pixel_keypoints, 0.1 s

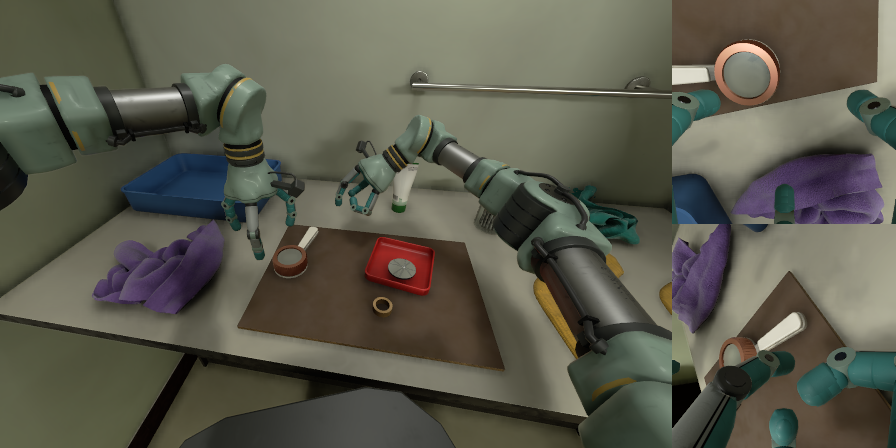R 11 -56 675, -74 56 37, 67 57 48, 10, tips 0 1 146, 16 10 108, -17 10 108. L -144 15 531, 0 80 60, 13 59 -79, 104, tips 0 60 147, 52 -30 147, -53 -30 147. Base. Camera 1298, 0 -80 -60

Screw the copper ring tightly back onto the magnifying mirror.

R543419500499458497509472502t500500500i500500500m500500500 L413426497422543491427481501t500500500i500500500m500500500 B500500500
